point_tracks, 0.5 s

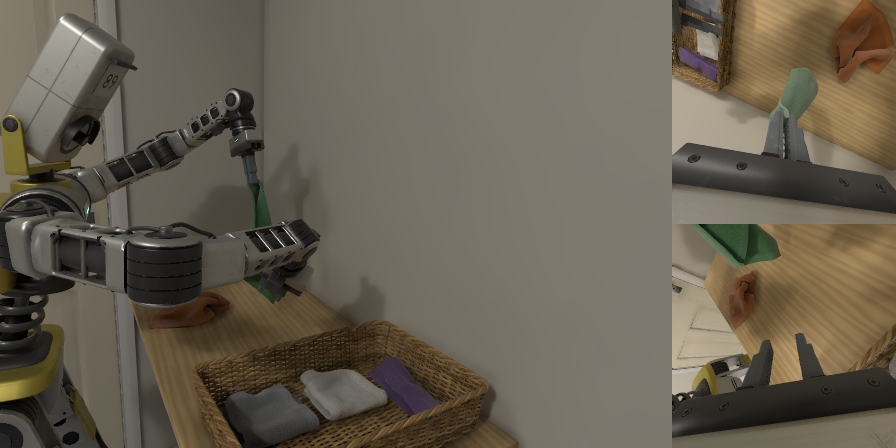R -139 143 960, -34 55 76, 87 49 4, 30. L -221 -116 1181, 16 99 2, -58 8 81, 4. Base. Camera 532, 4 -98 -21
0: (284.6, 263.0, 0.868)
1: (259.8, 284.2, 0.959)
2: (280.5, 295.5, 0.961)
10: (243.5, 133.8, 1.179)
11: (249.2, 179.6, 1.191)
12: (253.1, 178.1, 1.171)
base: (0.000, 0.000, 0.000)

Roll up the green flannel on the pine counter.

10: (243.5, 133.8, 1.179)
11: (249.3, 179.5, 1.190)
12: (252.9, 178.1, 1.172)
